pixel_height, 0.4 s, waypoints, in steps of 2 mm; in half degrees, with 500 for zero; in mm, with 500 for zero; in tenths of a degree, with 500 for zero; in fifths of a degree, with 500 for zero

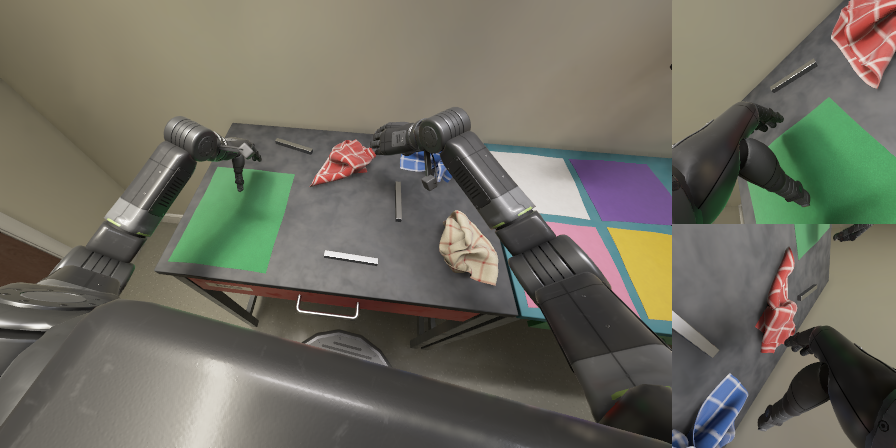R 173 486 547, 33 69 65, -94 24 23, 96, tips 15 -12 123, 21 106 124, 4 106 125, -13 107 122, -28 104 102. L -247 532 506, 0 100 0, -24 0 -97, 96, tips 15 12 123, 21 -106 124, 4 -106 125, -13 -107 122, -28 -104 102. Base. Head 14 58. Camera 1451, 0 85 53, 100 0 0

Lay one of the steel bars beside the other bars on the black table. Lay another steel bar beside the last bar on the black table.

R401168472444503526500t500500500i500500500r500500500 L248171459500500500500 B500500500
